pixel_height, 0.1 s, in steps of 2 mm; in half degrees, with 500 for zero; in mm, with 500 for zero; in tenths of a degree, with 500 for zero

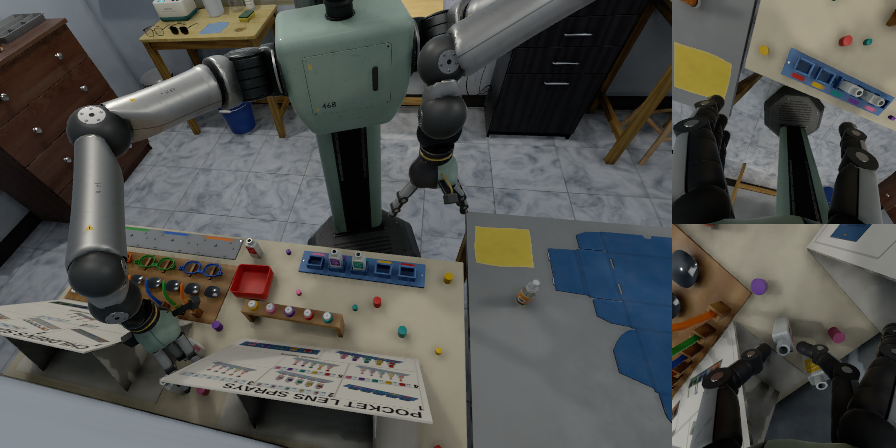R -433 712 233, 0 100 0, 59 0 -81, 28, tips 0 -24 145, 23 102 129, 0 22 147, -23 102 129. L 134 576 468, 0 100 0, -99 0 -11, 126, tips 0 76 145, 23 -74 147, 0 -74 147, -23 -74 147. Base. Camera 1557, -9 79 60, 99 12 0

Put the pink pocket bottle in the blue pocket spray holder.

R182342423500500500491t500505500i500500500m500495500r500501499 L426205490 B500500500
